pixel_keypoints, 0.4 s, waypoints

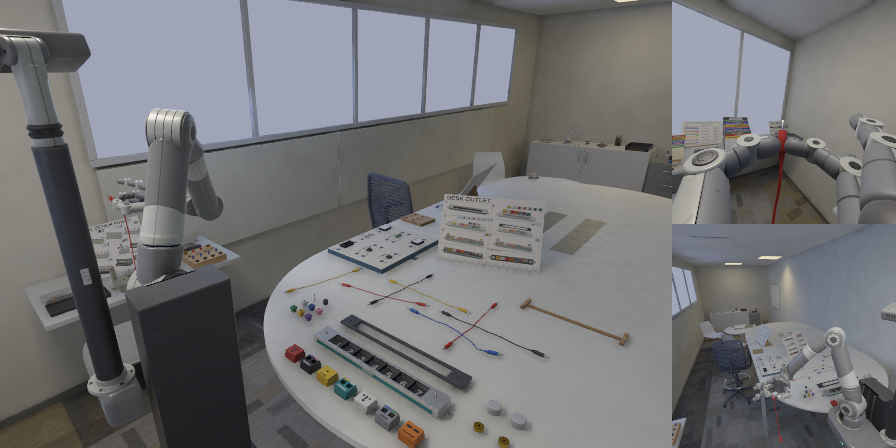R -696 -76 1279, -97 -6 -24, -20 -42 89, 4, tips 0 -16 158, 30 94 176, 0 11 161, -30 94 176. Base. Camera 798, -2 -94 -35

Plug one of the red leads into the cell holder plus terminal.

R321467500279464503281462497t500507496i500501500m500488493r500500500 B510500496
